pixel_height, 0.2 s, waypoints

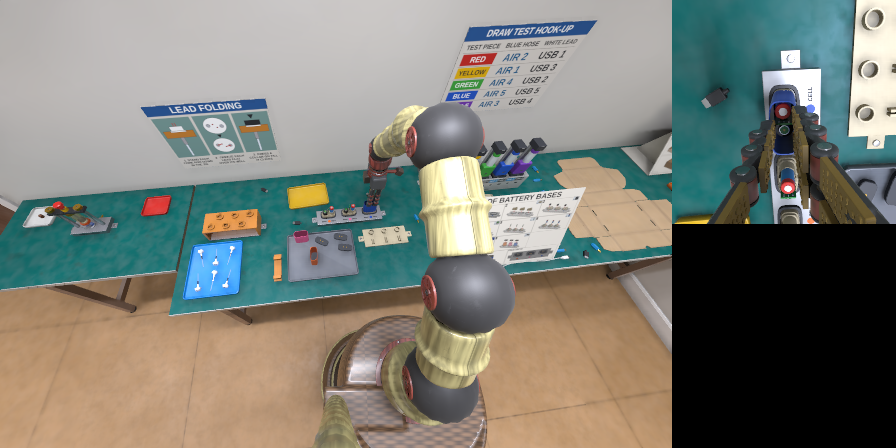R 147 836 611, 0 100 0, 12 0 -99, 16. Base. Camera 931, 0 86 51, 100 0 0

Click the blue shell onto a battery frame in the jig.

R370201080500500500499 B500500500
